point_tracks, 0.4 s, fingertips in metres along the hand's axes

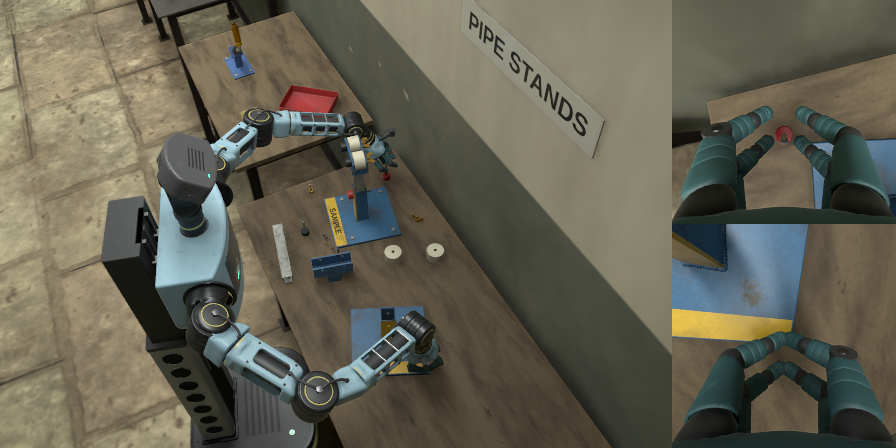R 236 371 1694, 20 55 81, 97 -23 -8, 0, tips 19 -3 127, 19 7 127, -19 5 126, -19 -5 127. L 179 -206 2149, 56 47 68, 14 76 -63, 22, tips 19 19 131, 19 -19 131, -19 -19 131, -19 19 131. Base. Camera 2375, -8 -63 -77
0: (419.6, 344.6, 1.597)
1: (419.9, 363.0, 1.695)
2: (427.3, 361.4, 1.694)
3 thumb: (0.019, -0.003, 0.127)
4 index: (0.019, 0.007, 0.127)
5 middle: (-0.019, 0.005, 0.126)
6 ring: (-0.019, -0.005, 0.127)
10: (369.3, 142.2, 2.067)
11: (389.1, 166.3, 2.136)
12: (386.7, 157.5, 2.162)
13 thumb: (0.019, 0.019, 0.131)
14 index: (0.019, -0.019, 0.131)
15 middle: (-0.019, -0.019, 0.131)
16 ring: (-0.019, 0.019, 0.131)
base: (0.000, 0.000, 0.000)

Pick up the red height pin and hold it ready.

0: (419.6, 344.7, 1.596)
1: (419.0, 363.2, 1.695)
2: (428.1, 361.2, 1.693)
3 thumb: (0.019, -0.008, 0.129)
4 index: (0.019, 0.012, 0.129)
5 middle: (-0.019, 0.011, 0.128)
6 ring: (-0.019, -0.010, 0.129)
10: (370.5, 143.6, 2.072)
11: (390.3, 167.4, 2.141)
12: (387.8, 158.7, 2.167)
14 index: (0.019, -0.020, 0.131)
16 ring: (-0.019, 0.020, 0.131)
